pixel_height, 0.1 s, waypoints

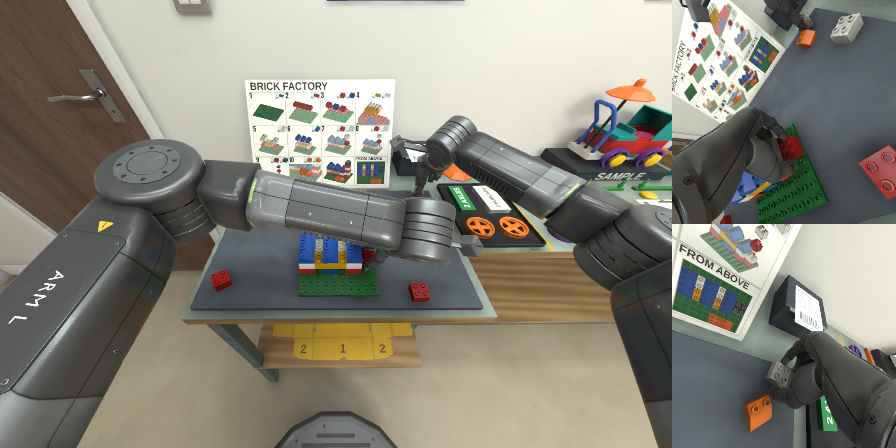R 239 399 530, 0 100 0, 26 0 97, 23, tips 15 21 124, 15 73 126, 7 44 74, -10 40 66, -21 39 60. L 67 395 287, -26 97 0, 1 0 -100, 18, tips 15 -24 124, 18 -69 125, 7 -45 62, -10 -43 56, -22 -42 51. Base. Head 0 34. Camera 435, 0 72 70, 100 0 0

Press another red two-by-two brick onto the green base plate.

R417188033500500500493t500505500i500494499m500500500r500500500l500500500 L367253045500500500501t500502500i501499500m500500501r500500500l501501500 B500500500 E496501
